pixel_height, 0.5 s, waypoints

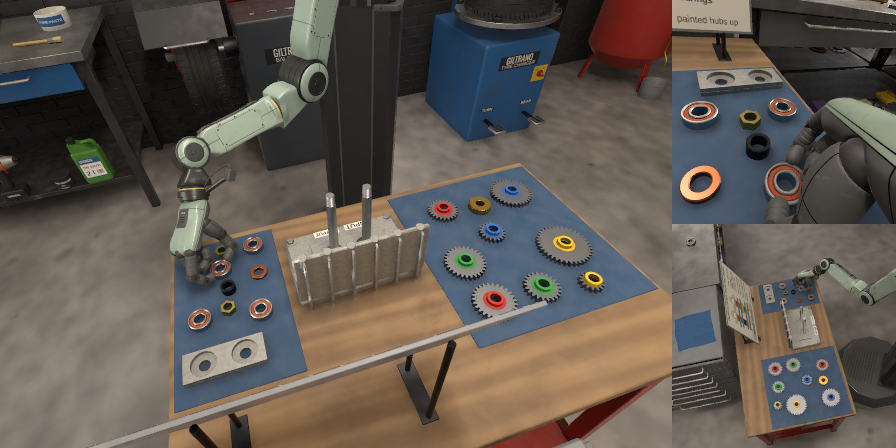R -293 659 530, 37 91 -17, -43 1 -90, 24, tips 22 26 129, 23 86 131, 8 52 87, -14 49 78. Base. Camera 666, -4 70 71, 100 6 0

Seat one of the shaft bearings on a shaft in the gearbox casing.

R222262032500497500485t500506498i500493498m500500493r500502494 B500500500
